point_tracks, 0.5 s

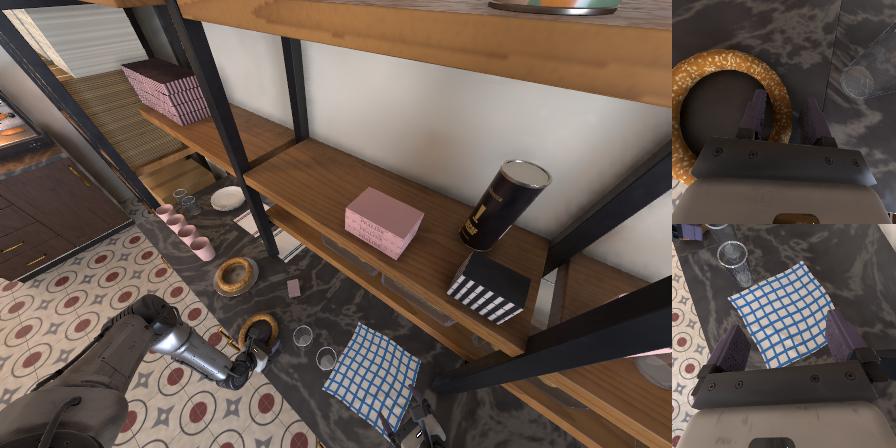R 166 476 586, -36 -15 92, 82 -53 24, 94. L -246 441 847, 43 -15 89, 85 40 -34, 42. Base. Head 29 49. Camera 954, 0 -66 -75
0: (434.0, 456.0, 0.475)
1: (381.9, 421.3, 0.572)
2: (414.6, 389.9, 0.599)
10: (245.0, 361.8, 0.740)
11: (276.2, 344.4, 0.836)
12: (263.8, 334.9, 0.857)
base: (0.000, 0.000, 0.000)
head: (0.500, 0.851)

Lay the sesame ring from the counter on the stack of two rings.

10: (245.2, 362.0, 0.739)
11: (275.4, 343.7, 0.837)
12: (264.7, 335.6, 0.856)
